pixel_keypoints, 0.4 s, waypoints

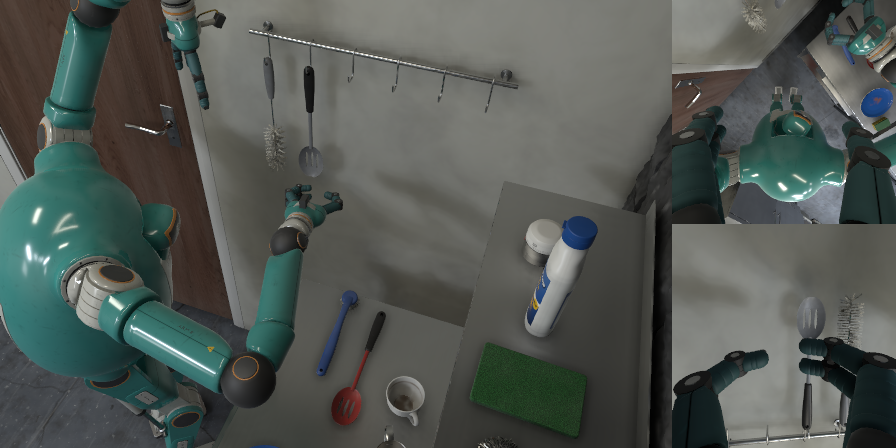R -40 -74 1421, 24 -49 84, -97 -14 20, 29, tips 0 -24 130, 12 23 131, -12 23 131. L -287 -289 1227, 0 67 74, 42 68 -61, 126, tips 0 75 145, 12 -74 147, -12 -74 147. Camera 1336, 0 -67 -74

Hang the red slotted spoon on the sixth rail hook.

R486555491508541503488537503t500500500i500500500m500500500 L347205500
